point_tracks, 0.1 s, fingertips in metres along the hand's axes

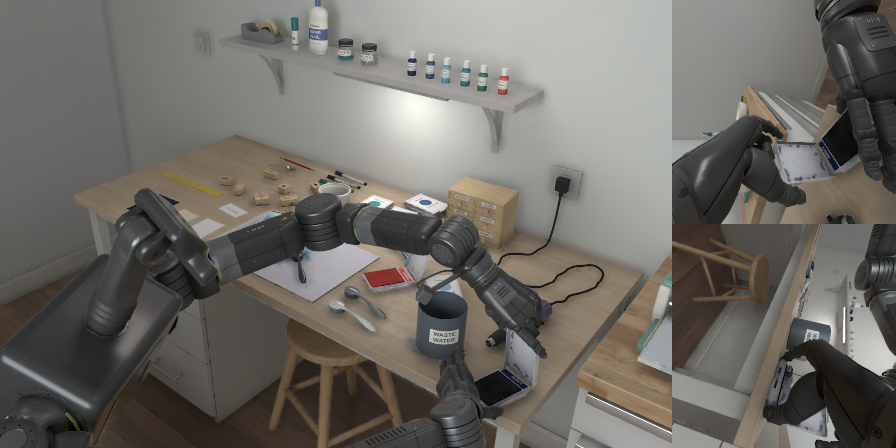R 261 308 1207, 72 19 66, -53 -45 72, 87, tips 18 5 125, 23 91 128, 4 123 121, -15 127 113, -35 116 93. L 332 204 1204, 44 63 64, -52 -40 75, 58, tips 15 4 124, 15 -97 125, 6 -43 70, -10 -40 62, -22 -40 55. Camera 864, 0 -88 -48
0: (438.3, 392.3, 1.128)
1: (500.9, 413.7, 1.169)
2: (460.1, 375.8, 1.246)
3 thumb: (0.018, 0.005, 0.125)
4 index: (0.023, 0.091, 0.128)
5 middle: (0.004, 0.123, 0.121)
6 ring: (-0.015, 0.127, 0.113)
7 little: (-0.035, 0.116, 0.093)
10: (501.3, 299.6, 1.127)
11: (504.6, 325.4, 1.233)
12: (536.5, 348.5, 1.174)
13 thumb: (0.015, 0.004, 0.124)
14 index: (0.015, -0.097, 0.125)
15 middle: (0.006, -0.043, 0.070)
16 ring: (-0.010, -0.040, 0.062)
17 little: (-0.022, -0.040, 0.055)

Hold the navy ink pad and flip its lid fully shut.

0: (438.3, 392.4, 1.128)
1: (497.7, 410.8, 1.175)
2: (462.8, 378.3, 1.240)
3 thumb: (0.020, 0.018, 0.125)
4 index: (0.022, 0.080, 0.128)
5 middle: (0.004, 0.124, 0.121)
6 ring: (-0.015, 0.128, 0.113)
7 little: (-0.035, 0.116, 0.094)
10: (502.3, 299.0, 1.127)
11: (505.1, 324.8, 1.234)
12: (537.2, 348.0, 1.175)
15 middle: (0.006, -0.044, 0.073)
16 ring: (-0.010, -0.041, 0.064)
17 little: (-0.022, -0.039, 0.056)
